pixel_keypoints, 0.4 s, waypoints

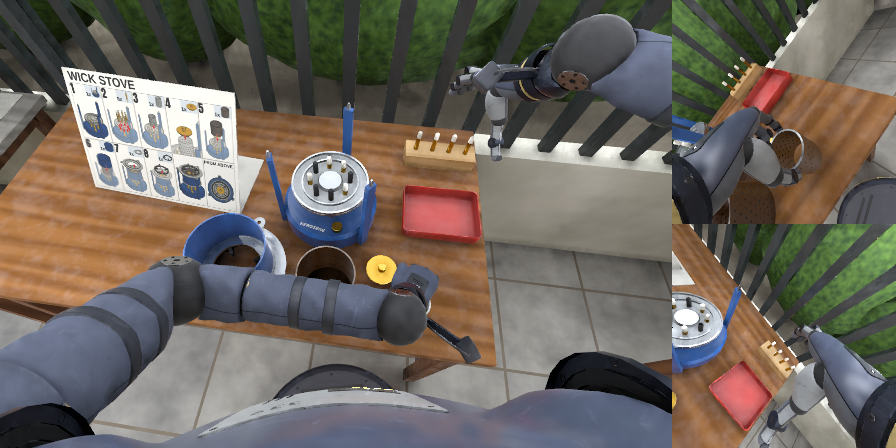R 238 -171 573, 0 50 87, -22 -85 49, 96, tips 15 -34 109, 21 126 110, 4 127 111, -13 128 107, -30 122 87. L 154 154 652, 0 50 86, -54 73 -42, 41, tips 15 -8 125, 15 -83 125, 6 -45 62, -10 -43 56, -22 -42 51. Base. Head -5 60. Camera 736, 0 -50 -87

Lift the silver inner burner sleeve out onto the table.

R664257500t500500500i500500499m500499500r500500500l500500500 L590580510570627513581598503t501482499i501517498m500500500r500500500l500500500 E501499
